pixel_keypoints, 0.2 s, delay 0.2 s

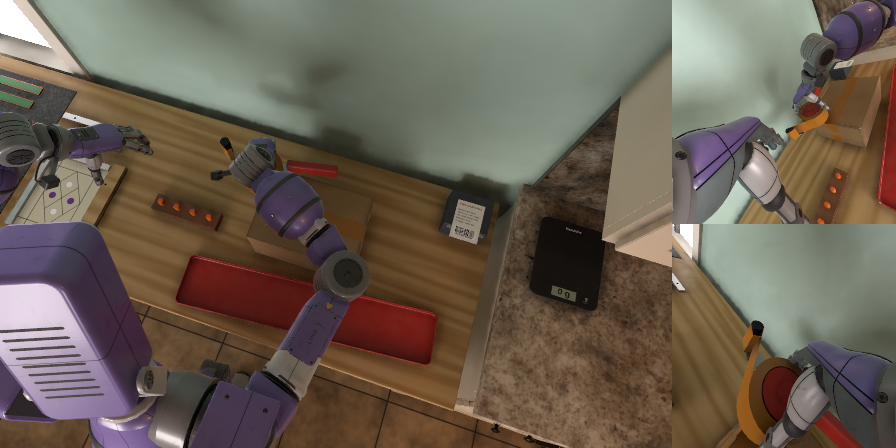R -185 -137 1121, 1 39 92, -3 -92 39, 96, tips 15 -15 122, 22 108 123, 5 103 126, -12 98 123. L -452 -126 947, 0 34 94, -77 60 -22, 96, tips 15 12 123, 21 -106 124, 4 -106 125, -12 -107 122. Base. Camera 1219, 1 -34 -94

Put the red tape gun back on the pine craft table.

R417378499425446500427389497t497538502i498464505m501476500r501496500 L260366500t500500501i500500500m500500500r500500500 B500567499
